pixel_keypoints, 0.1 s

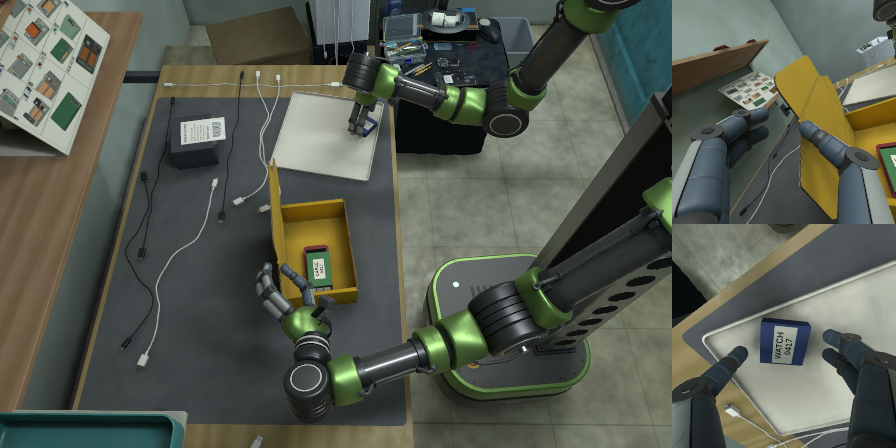R 78 -287 1388, -5 50 87, -45 76 -47, 82, tips 0 -49 146, 12 50 147, -12 50 147. L -110 91 943, -50 -77 39, 64 -3 77, 33, tips 0 26 145, 12 -25 147, -12 -24 147. Base. Camera 1890, -1 -51 -86

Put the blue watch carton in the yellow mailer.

R530299512536332508518363512t500505500i500496500m500496500 L471653500451569502429573498t500500500i500500500m500499500 B500500500
